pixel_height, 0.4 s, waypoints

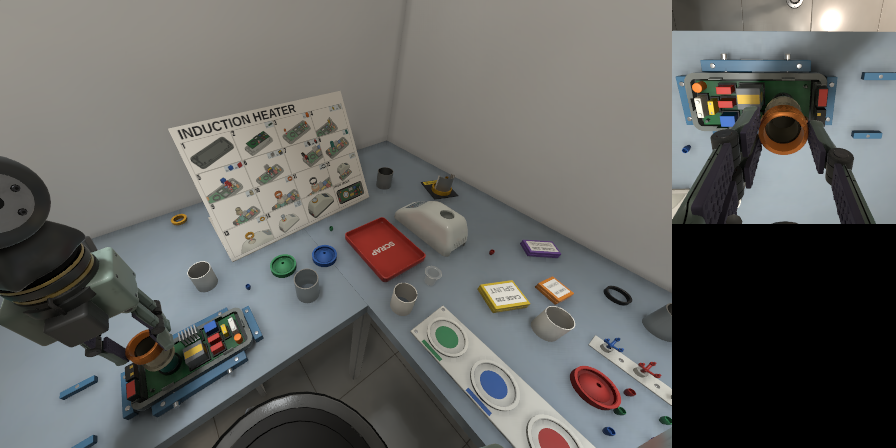R -268 353 141, 0 100 0, -83 0 -56, 41. Base. Camera 466, 0 68 73, 100 0 0

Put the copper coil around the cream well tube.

R146346095500500500497 B500500500
